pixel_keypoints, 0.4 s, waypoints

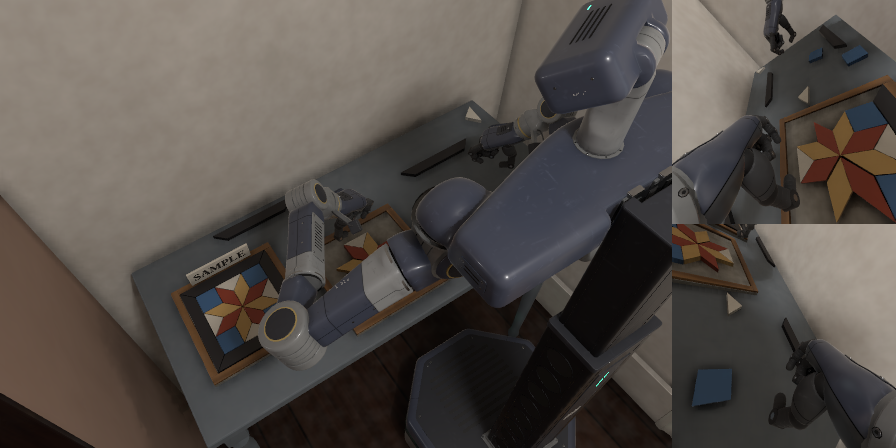R 399 -151 1391, 8 59 81, -94 -22 25, 23, tips 17 20 106, 16 74 108, 6 43 74, -10 40 66, -22 39 59. L 44 7 1287, 8 59 81, -65 64 -40, 33, tips 16 -14 108, 16 -80 110, 6 -43 74, -10 -40 66, -22 -39 59. Base. Camera 1133, -8 -59 -81

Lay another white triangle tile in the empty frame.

R646300581648350579632352572t500500500i500500500m500500500r500500500l501500499 L505397560504459552512433559t500500500i500500500m500500499r500500500l500500500 B500500500
